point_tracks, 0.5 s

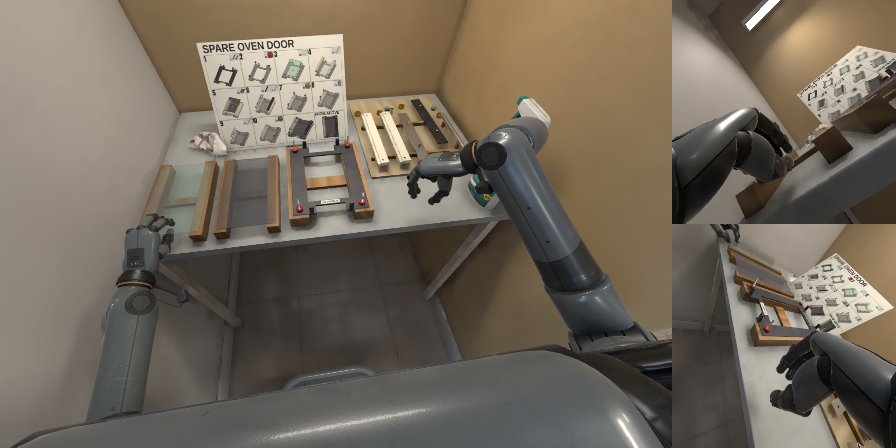R 214 -69 620, 0 57 82, -80 -49 35, 26, tips 17 26 123, 25 68 125, 6 68 125, -13 40 66. L -417 15 636, -12 -34 93, 7 93 35, 5, tips 17 -40 122, 25 -61 124, 6 -63 124, -13 -41 60. Base. Camera 534, 0 -57 -82
0: (439.5, 155.4, 0.522)
1: (431.9, 198.8, 0.612)
2: (414.6, 190.3, 0.628)
3: (0.017, 0.026, 0.123)
4: (0.025, 0.068, 0.125)
5: (0.006, 0.068, 0.125)
6: (-0.013, 0.040, 0.066)
10: (139.1, 250.1, 0.525)
11: (169.3, 233.5, 0.641)
12: (166.2, 224.3, 0.632)
13: (0.017, -0.040, 0.122)
14: (0.025, -0.061, 0.124)
15: (0.006, -0.063, 0.124)
16: (-0.013, -0.041, 0.060)
base: (0.000, 0.000, 0.000)

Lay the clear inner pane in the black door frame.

0: (439.4, 155.4, 0.522)
1: (431.8, 198.7, 0.613)
2: (414.6, 190.2, 0.629)
10: (131.8, 241.7, 0.507)
11: (164.2, 226.4, 0.624)
12: (161.8, 218.6, 0.617)
13: (0.022, -0.071, 0.107)
14: (0.023, -0.042, 0.117)
15: (0.006, -0.045, 0.116)
16: (-0.013, -0.042, 0.057)
